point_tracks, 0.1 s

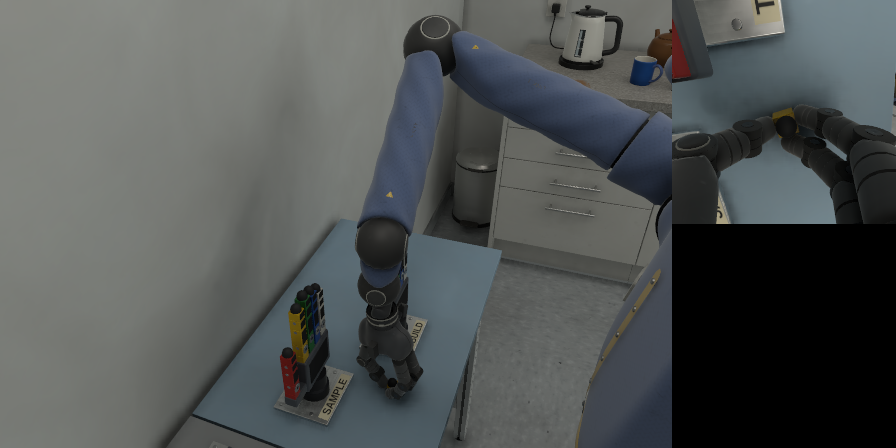R 111 327 1164, 13 83 55, 81 23 -54, 8, tips 0 -18 175, 15 18 178, -15 8 177. Base. Camera 941, -4 -83 -55
0: (384.5, 341.0, 1.098)
1: (383.4, 380.1, 1.172)
2: (395.4, 385.5, 1.156)
3: (0.000, -0.018, 0.175)
4: (0.015, 0.018, 0.178)
5: (-0.015, 0.008, 0.177)
base: (0.000, 0.000, 0.000)

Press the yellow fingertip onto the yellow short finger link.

0: (384.6, 342.4, 1.101)
1: (385.3, 382.2, 1.172)
2: (393.7, 385.9, 1.161)
3: (0.000, -0.013, 0.173)
4: (0.015, 0.010, 0.176)
5: (-0.015, 0.006, 0.176)
